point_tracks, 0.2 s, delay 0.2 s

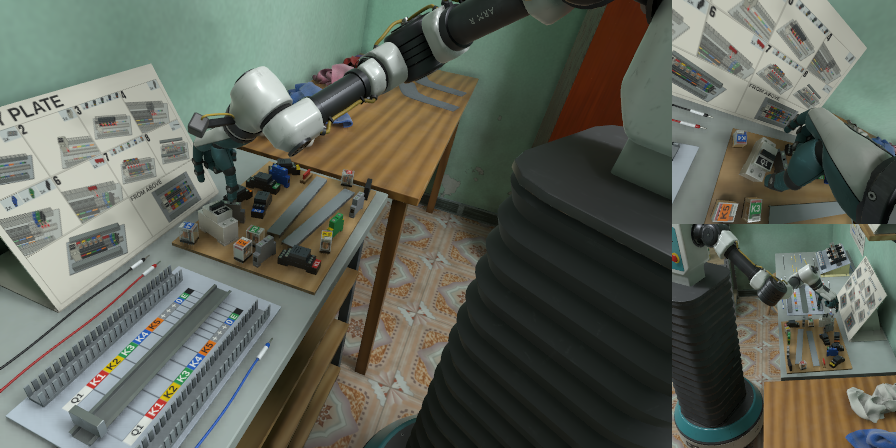R -224 -73 797, -10 81 57, -77 -43 47, 51, tips 15 2 125, 15 92 126, 6 43 74, -10 40 66, -21 39 60. Base. Camera 1322, 11 -81 -57
0: (211.0, 123.2, 0.728)
1: (227.4, 191.6, 0.780)
2: (203.2, 176.8, 0.814)
3: (0.015, 0.002, 0.125)
4: (0.015, 0.092, 0.126)
5: (0.006, 0.043, 0.074)
6: (-0.010, 0.040, 0.066)
7: (-0.021, 0.039, 0.060)
base: (0.000, 0.000, 0.000)

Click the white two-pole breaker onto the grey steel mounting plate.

0: (212.4, 122.6, 0.731)
1: (228.5, 190.9, 0.782)
2: (204.2, 176.1, 0.816)
4: (0.015, 0.093, 0.126)
base: (0.000, 0.000, -0.002)
